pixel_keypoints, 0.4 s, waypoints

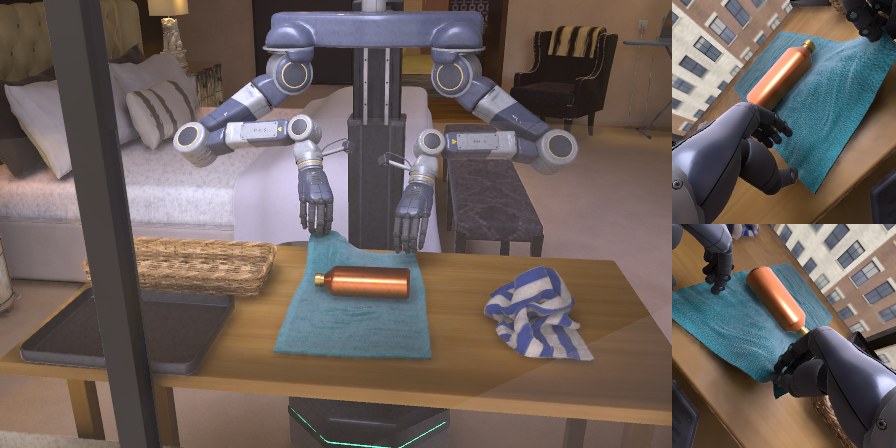R -30 9 1447, 1 93 37, 24 35 -90, 0, tips 14 41 125, 21 56 126, 2 55 127, -13 47 121, -28 49 109. L 164 44 1435, 0 94 35, 38 -32 87, 42, tips 11 -17 123, 25 -75 128, 3 -73 126, -12 -73 122, -28 -78 110. Base. Camera 617, -1 -93 -36

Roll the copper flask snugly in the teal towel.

R485432500t503523491i499487495m502489495r500500500l500500500 L566474513567539514561554508t503502501i498496498m500495500r499494500l500497500
